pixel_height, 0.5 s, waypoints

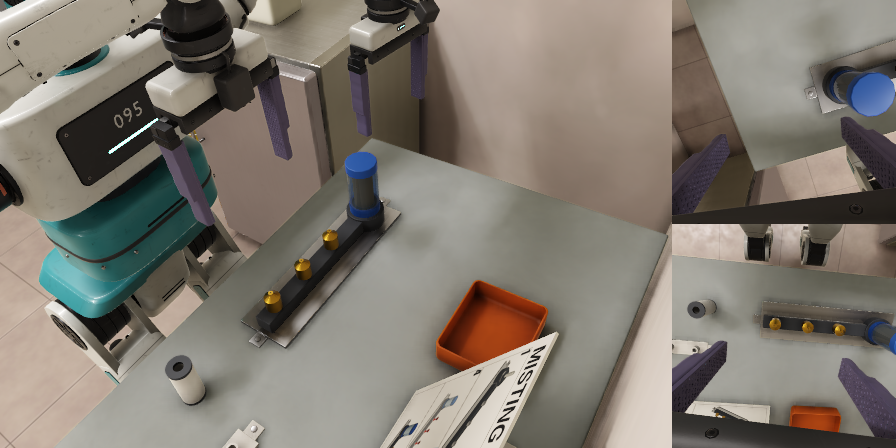R -158 422 519, 2 100 2, 62 -3 78, 128. L 41 526 807, 0 100 0, -71 0 -71, 128. Base. Camera 695, -7 70 71, 99 10 0

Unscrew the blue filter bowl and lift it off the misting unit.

R251186251511535492431 L382117169500601500453 B500500500
